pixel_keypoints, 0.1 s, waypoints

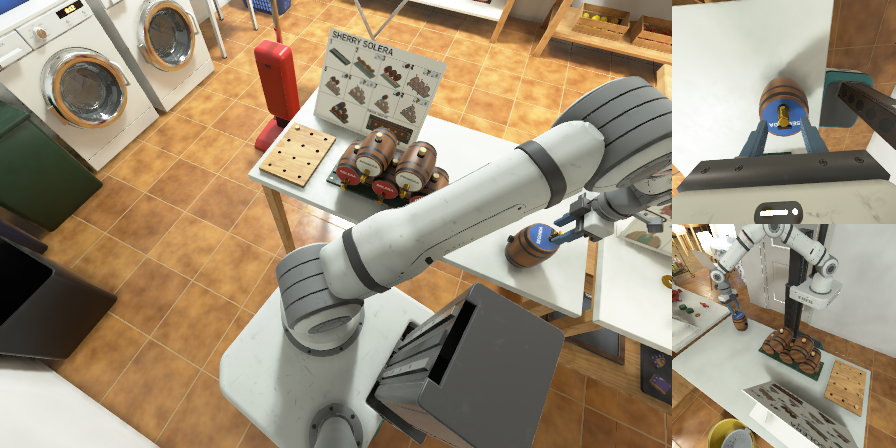R 564 19 751, -15 42 89, -43 79 -44, 47. Base. Head -55 61. Camera 833, 0 -49 -87

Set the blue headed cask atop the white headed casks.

R731462530712480528706534496 B500500500 E501500
